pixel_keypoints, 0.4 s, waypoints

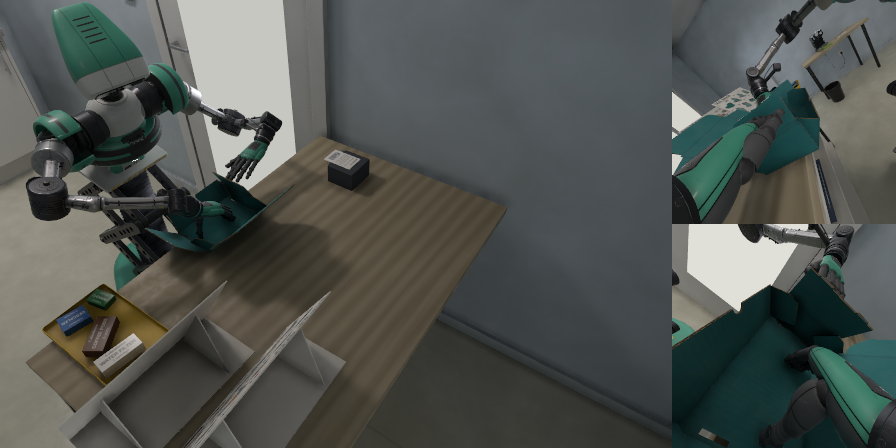R -409 10 1595, 4 72 69, 58 -58 57, 96, tips 15 -10 123, 21 106 124, 4 106 125, -13 107 121, -28 105 102. L -323 -166 1711, -17 90 40, 42 -30 86, 29, tips 55 -104 74, 26 -141 100, 4 -155 100, -17 -145 97, -40 -123 85. Base. Camera 1931, -1 -73 -69

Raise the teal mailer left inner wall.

R370467505365521504390492505t501502500i500500500m498501501r500499500l500500501 L409390497409436494403440499t500500500i501497496m501502502r500500500l500500500 B500500500
